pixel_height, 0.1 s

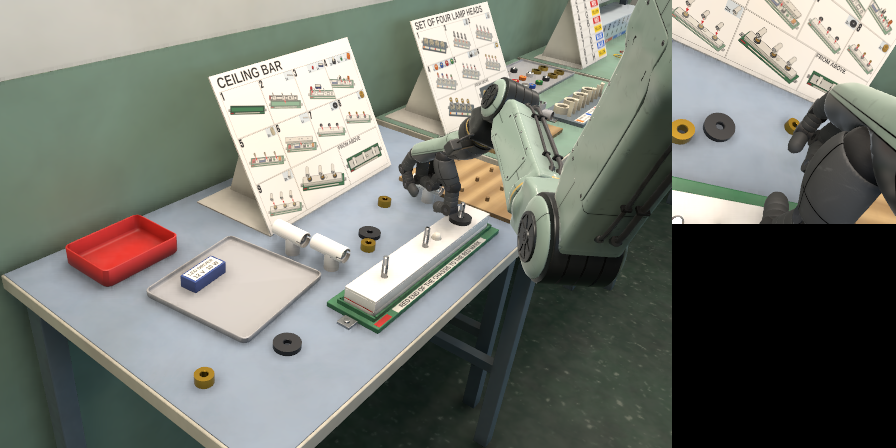R 205 552 1037, -1 100 0, -56 0 83, 30, tips 22 22 129, 22 90 130, 8 52 89, -13 49 80. Base. Camera 624, 4 50 86, 100 -7 0

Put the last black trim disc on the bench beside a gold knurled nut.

R450197087500529499500t500500500i500500500m500500500r500500500 B500500500
